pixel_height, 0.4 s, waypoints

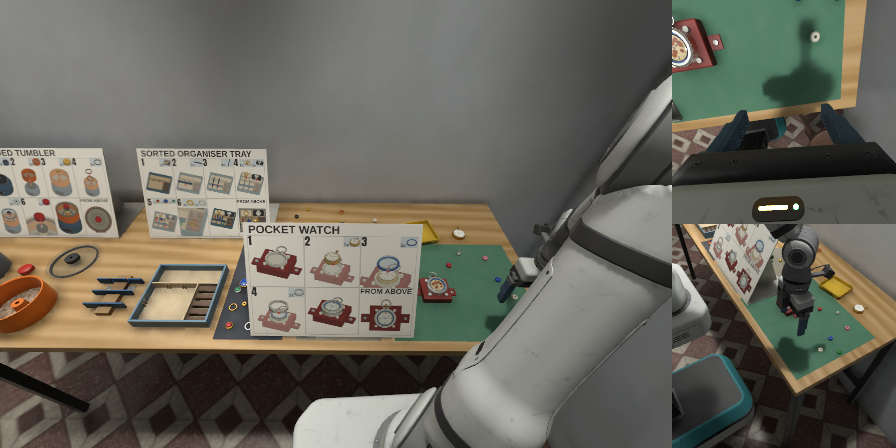R 444 585 357, 0 100 0, 100 0 -8, 90. Base. Camera 716, 0 69 72, 100 0 0

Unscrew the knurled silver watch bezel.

R464278104499527500483
